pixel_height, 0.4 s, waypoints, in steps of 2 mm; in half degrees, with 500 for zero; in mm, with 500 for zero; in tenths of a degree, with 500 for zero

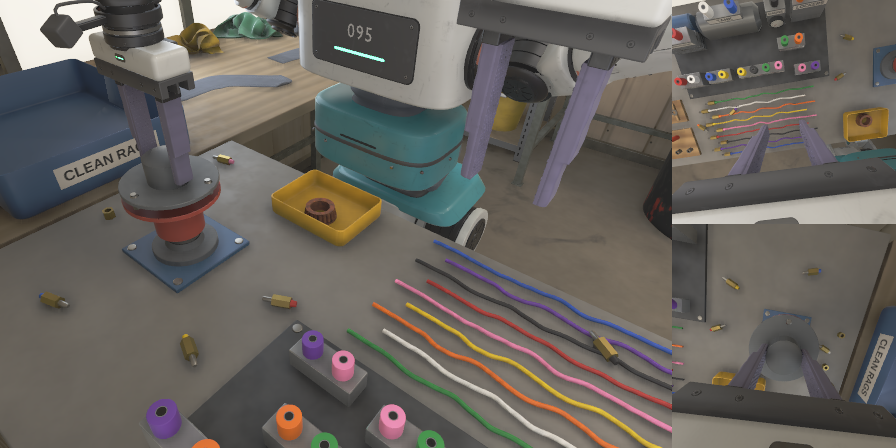R -227 323 534, 0 100 0, -80 0 60, 60. L 157 208 338, 0 100 0, -78 0 63, 56. Base. Camera 1326, 1 62 79, 100 -2 0

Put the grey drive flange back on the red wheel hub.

R167169498500500500490 L508173559 B500500500
